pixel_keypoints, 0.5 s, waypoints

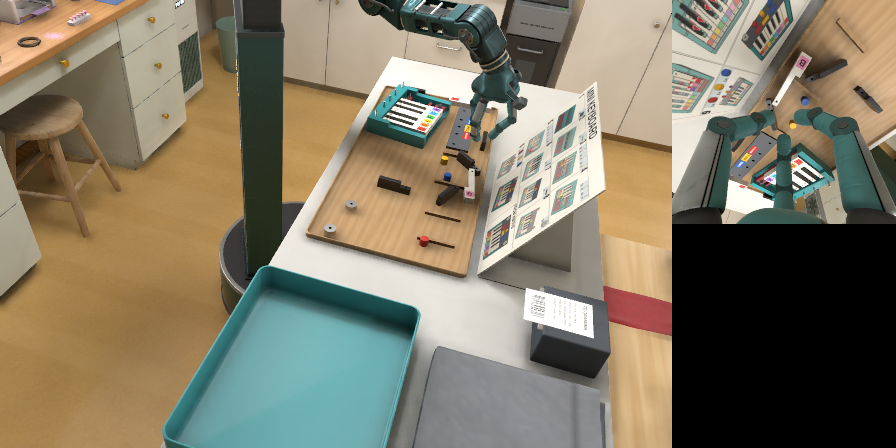R 330 -208 1268, -8 75 65, -98 -18 9, 28, tips 0 -22 152, 20 11 153, -20 11 152. Base. Camera 1575, 7 -75 -65

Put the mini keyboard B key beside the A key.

R656297508652370507634366507t500500500i499500500m501500500 B500500500
